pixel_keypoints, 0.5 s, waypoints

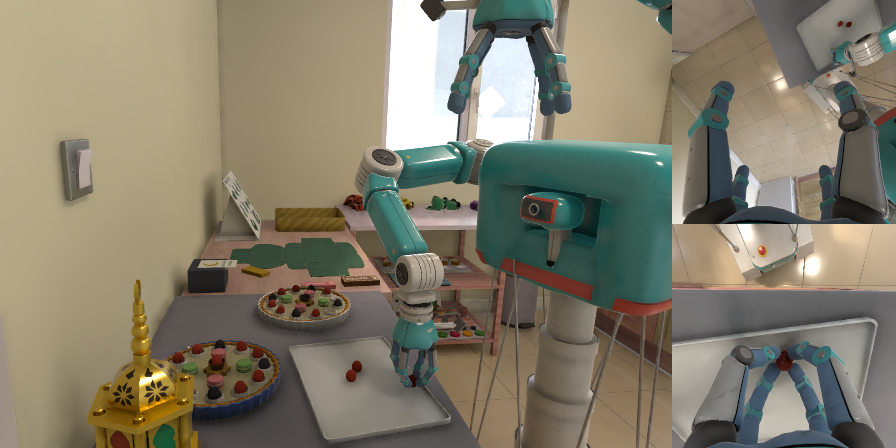R 147 297 900, -2 98 22, -60 16 -78, 17, tips 0 -15 123, 15 0 123, 0 15 123, -15 0 123. L 191 -136 527, -2 98 21, -48 -20 85, 126, tips 0 73 123, 73 0 123, 0 -73 123, -73 0 123. Base. Camera 1272, 2 -98 -21

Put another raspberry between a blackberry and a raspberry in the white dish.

R558589558557669550552675563t500503499i495500498m500495498r504500498 L678150500
